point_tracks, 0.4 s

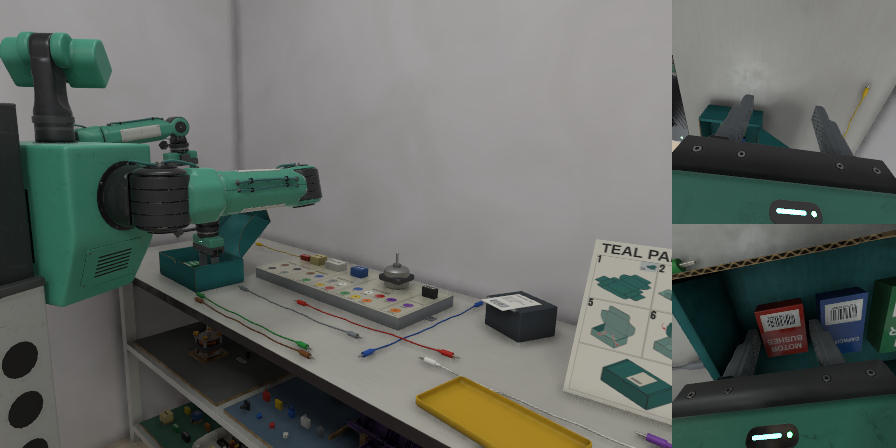R -389 153 1503, -1 98 20, -68 -15 71, 57. L -551 -141 1771, 5 97 26, 72 -21 66, 68. Base. Camera 1254, 1 -98 -19
0: (206.9, 234.7, 1.480)
1: (215.0, 275.6, 1.476)
2: (202.5, 270.0, 1.531)
10: (178.8, 151.1, 1.740)
11: (194.1, 182.4, 1.800)
12: (171.6, 186.2, 1.741)
base: (0.000, 0.000, 0.000)

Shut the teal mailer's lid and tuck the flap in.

0: (206.9, 225.9, 1.474)
1: (215.0, 266.9, 1.471)
2: (202.4, 261.6, 1.526)
